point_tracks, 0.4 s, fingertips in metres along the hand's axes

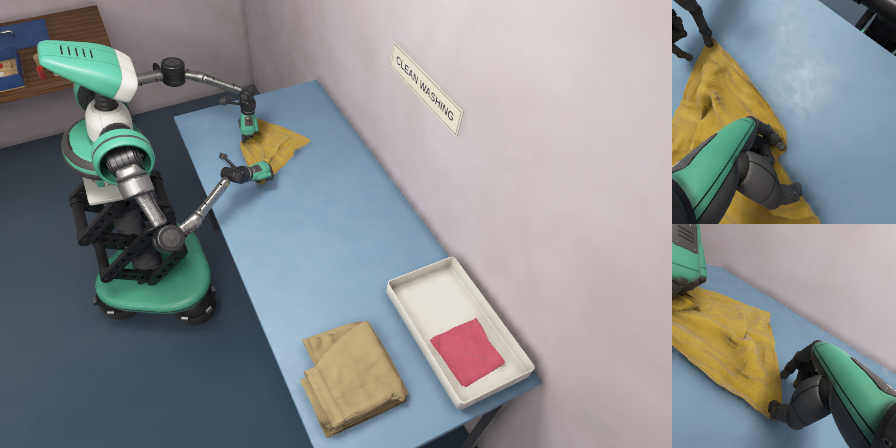R -291 -193 2086, 11 32 94, 79 -60 12, 20, tips 15 22 124, 15 71 125, 6 43 74, -10 40 66, -22 39 59. L -410 -396 2240, -31 15 94, -18 -98 9, 32, tips 15 -14 124, 15 -79 124, 6 -43 75, -10 -40 66, -21 -39 60. Base. Camera 2320, 2 -63 -77
0: (256.1, 163.1, 1.973)
1: (259.6, 178.7, 2.084)
2: (267.5, 172.9, 2.088)
3 thumb: (0.015, 0.022, 0.124)
4 index: (0.015, 0.071, 0.125)
5 middle: (0.006, 0.043, 0.074)
6 ring: (-0.010, 0.040, 0.066)
7 little: (-0.022, 0.039, 0.059)
10: (245.2, 123.5, 2.127)
11: (240.4, 126.8, 2.243)
12: (242.3, 138.2, 2.238)
13 thumb: (0.015, -0.014, 0.124)
14 index: (0.015, -0.079, 0.124)
15 middle: (0.006, -0.043, 0.075)
16 ring: (-0.010, -0.040, 0.066)
17 little: (-0.021, -0.039, 0.060)
base: (0.000, 0.000, 0.000)

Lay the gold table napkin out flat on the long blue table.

0: (256.1, 163.4, 1.974)
1: (259.4, 179.1, 2.084)
2: (267.8, 172.9, 2.089)
3 thumb: (0.014, 0.020, 0.124)
4 index: (0.015, 0.071, 0.126)
5 middle: (0.006, 0.043, 0.073)
10: (242.1, 124.4, 2.126)
11: (236.3, 127.9, 2.239)
12: (238.9, 139.6, 2.235)
14 index: (0.015, -0.083, 0.125)
17 little: (-0.021, -0.038, 0.060)
